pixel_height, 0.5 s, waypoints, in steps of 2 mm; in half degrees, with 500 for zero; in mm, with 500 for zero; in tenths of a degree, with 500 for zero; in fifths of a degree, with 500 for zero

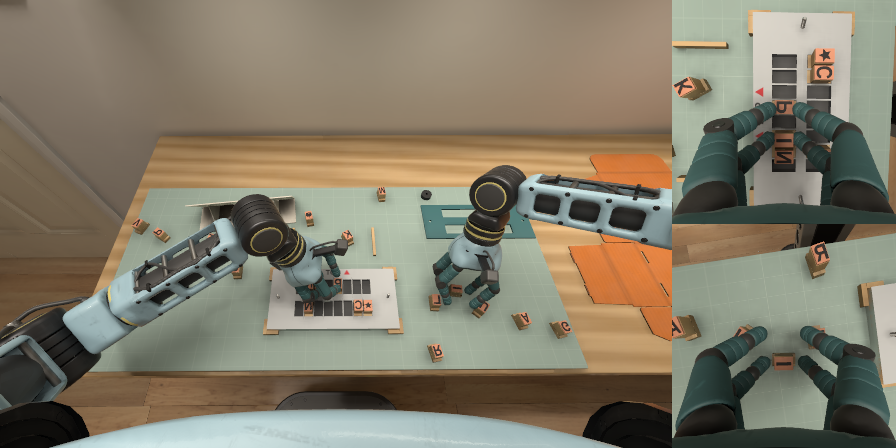R 236 581 213, -6 91 -42, -99 -1 14, 32, tips 19 -24 131, 19 24 131, -19 24 131, -19 -23 131. L -18 576 236, 41 91 -1, 0 -1 -100, 15, tips 19 16 131, 19 -15 131, -19 -17 131, -19 17 131. Base. Head 0 57. Camera 1429, 0 84 54, 100 0 0

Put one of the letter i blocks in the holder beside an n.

R458293423500500500493t500504500i500496500m500495500r500504500 L326280426501500499513t500508500i500491500m500501498r500498497 B500500500
